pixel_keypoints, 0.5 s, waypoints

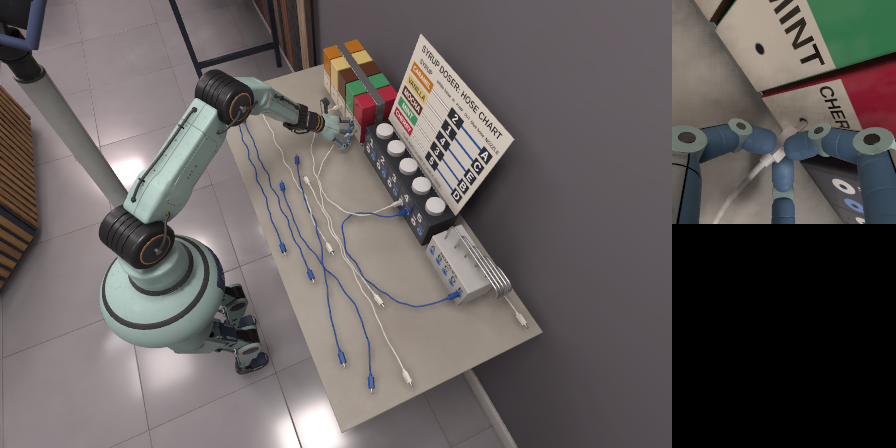R 50 -326 1381, 71 4 71, 64 39 -66, 11, tips 0 -15 132, 8 5 129, -14 7 133. Base. Camera 1086, -1 -49 -87

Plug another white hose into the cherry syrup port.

R487357508513361495516362499t500504497i502500500m504496497 B500500500
